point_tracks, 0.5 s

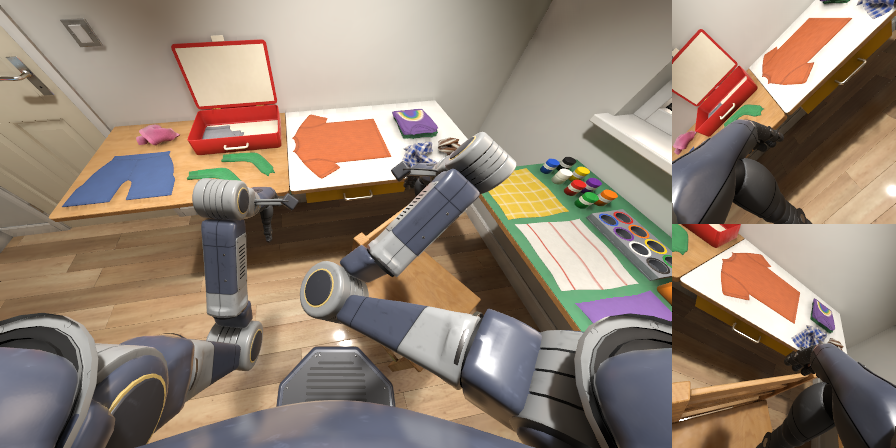R 194 -60 562, 0 58 81, 0 -81 58, 96, tips 15 -12 123, 21 106 124, 4 106 125, -13 107 122, -28 104 102. L -171 -13 605, 0 58 81, 0 81 -58, 96, tips 15 12 123, 21 -106 124, 4 -106 125, -13 -107 122, -28 -104 102. Base. Head 0 54. Camera 1429, 0 -58 -81
0: (428.4, 160.6, 0.465)
1: (417.2, 217.7, 0.529)
2: (407.9, 182.8, 0.596)
3: (0.015, -0.012, 0.123)
4: (0.021, 0.106, 0.124)
5: (0.004, 0.106, 0.125)
6: (-0.013, 0.107, 0.122)
7: (-0.028, 0.104, 0.102)
10: (259.3, 186.5, 0.507)
11: (267.8, 236.5, 0.571)
12: (274.9, 202.0, 0.639)
13: (0.015, 0.012, 0.123)
14: (0.021, -0.106, 0.124)
15: (0.004, -0.106, 0.125)
16: (-0.013, -0.107, 0.122)
17: (-0.028, -0.104, 0.102)
base: (0.000, 0.000, 0.000)
head: (0.001, 0.950)

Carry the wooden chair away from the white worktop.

0: (427.9, 148.5, 0.467)
1: (418.0, 205.3, 0.538)
2: (406.7, 170.5, 0.600)
10: (259.3, 186.6, 0.507)
11: (267.8, 236.5, 0.571)
12: (274.9, 202.0, 0.639)
head: (0.003, 0.950)
